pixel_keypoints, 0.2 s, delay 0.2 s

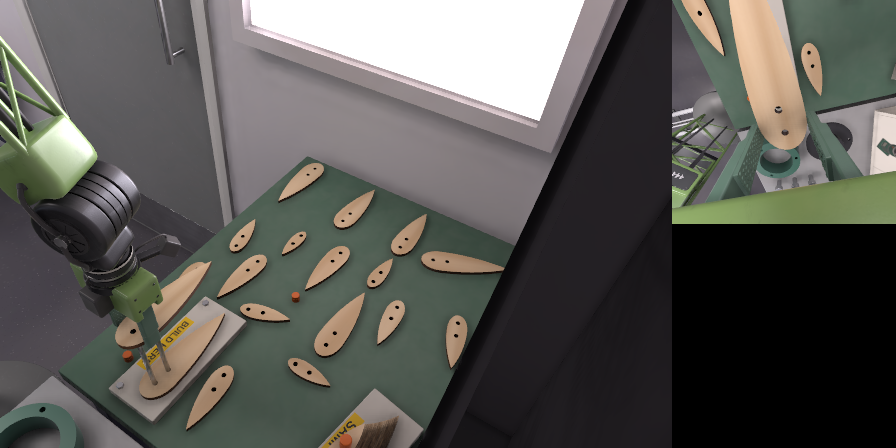R -293 156 757, -4 71 70, 85 40 -35, 55. Camera 827, 4 -71 -70

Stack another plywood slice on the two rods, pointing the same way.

R287586520288648514321681516
